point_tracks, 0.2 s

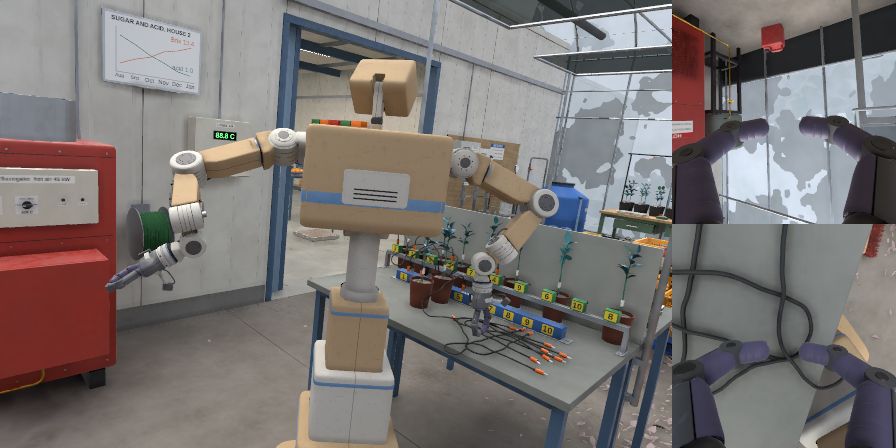R 469 360 1424, 0 99 11, -64 9 -77, 24, tips 0 -20 130, 0 20 131. L -582 157 1121, -88 46 -14, 25 20 -95, 25, tips 0 21 130, 0 -20 131. Base. Camera 625, 9 -98 -18
0: (480.8, 298.1, 1.411)
1: (482.2, 332.3, 1.441)
2: (476.9, 336.1, 1.407)
3: (0.000, -0.020, 0.130)
4: (0.000, 0.020, 0.131)
10: (151.0, 262.2, 1.138)
11: (105.0, 287.4, 1.100)
12: (109.1, 281.6, 1.142)
13: (0.000, 0.021, 0.130)
14: (0.000, -0.020, 0.131)
base: (0.000, 0.000, 0.000)

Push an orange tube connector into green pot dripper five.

0: (477.1, 293.7, 1.418)
1: (482.3, 327.5, 1.446)
2: (480.2, 332.2, 1.407)
4: (0.000, 0.021, 0.130)
10: (151.0, 262.2, 1.138)
11: (104.9, 287.4, 1.100)
12: (109.1, 281.6, 1.143)
13: (0.000, 0.021, 0.131)
14: (0.000, -0.021, 0.131)
